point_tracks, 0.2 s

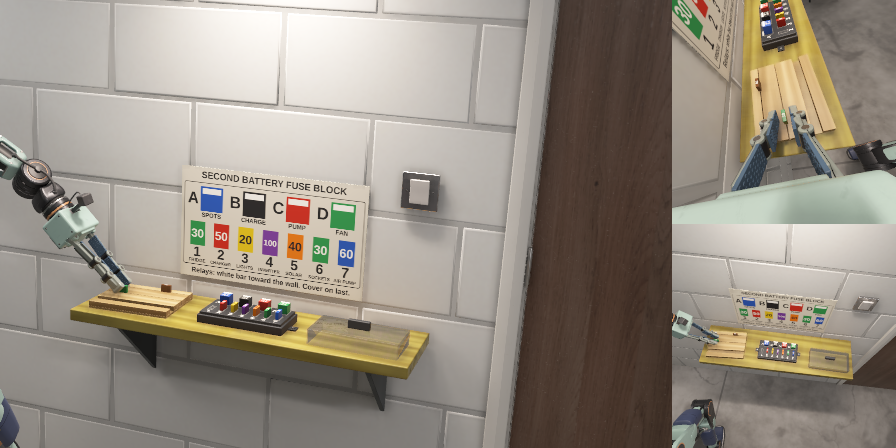R -461 119 1853, 64 76 1, -24 21 -95, 21. Base. Camera 1355, 6 -97 -23
0: (80.0, 235.9, 1.852)
1: (121.3, 276.7, 1.872)
2: (112.1, 282.0, 1.833)
base: (0.000, 0.000, 0.000)

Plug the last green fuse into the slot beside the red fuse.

0: (80.0, 235.8, 1.852)
1: (119.0, 277.9, 1.862)
2: (114.5, 280.5, 1.843)
